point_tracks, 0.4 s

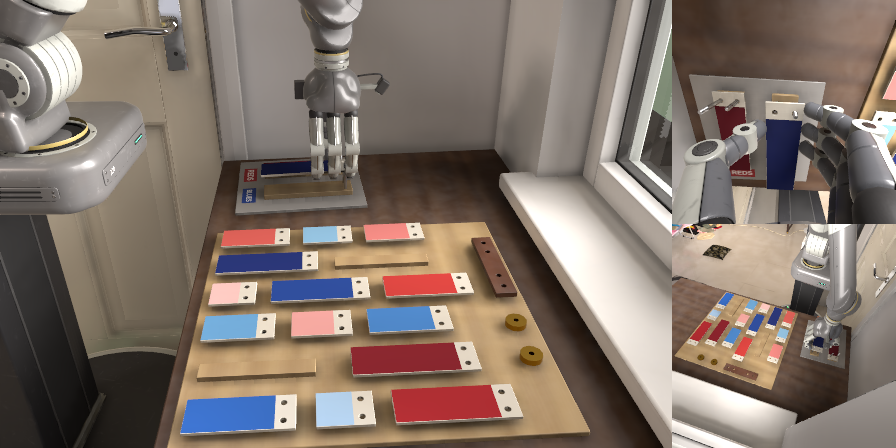R -8 -119 1156, 0 87 50, 9 50 -86, 47, tips 0 -36 175, 30 34 177, 0 34 178, -30 34 178. Camera 548, -2 -87 -50
0: (330.6, 96.4, 1.096)
1: (329.4, 151.8, 1.185)
2: (332.4, 166.5, 1.127)
3: (0.000, -0.036, 0.175)
4: (0.030, 0.034, 0.177)
5: (0.000, 0.034, 0.178)
6: (-0.030, 0.034, 0.178)

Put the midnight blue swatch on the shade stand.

0: (330.5, 109.9, 1.108)
1: (329.6, 165.4, 1.190)
2: (331.9, 177.1, 1.146)
3: (0.000, -0.033, 0.175)
4: (0.030, 0.032, 0.177)
5: (0.000, 0.032, 0.177)
6: (-0.030, 0.032, 0.177)
